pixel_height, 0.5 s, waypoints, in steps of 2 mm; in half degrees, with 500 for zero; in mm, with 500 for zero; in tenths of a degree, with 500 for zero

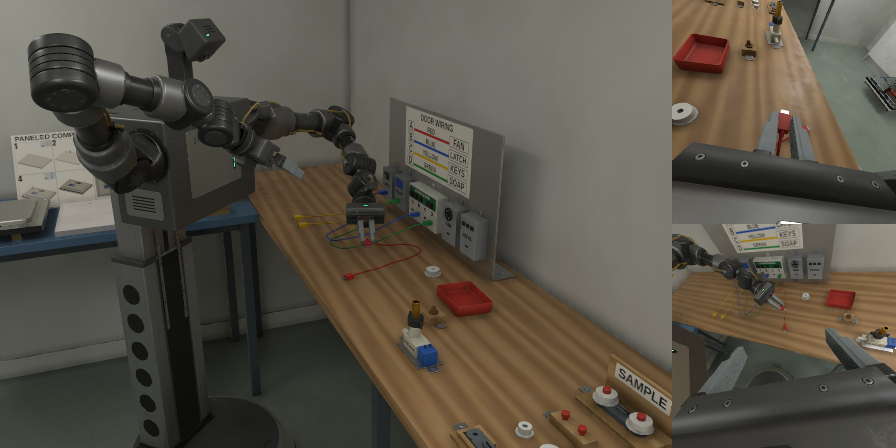R -133 359 1335, 53 61 59, 72 5 -69, 110. L 77 648 1609, 3 51 -86, -100 -1 -4, 17. Base. Camera 1568, -1 35 94, 100 2 0

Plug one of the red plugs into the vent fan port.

R279167604 L390235464501431500485 B500500500
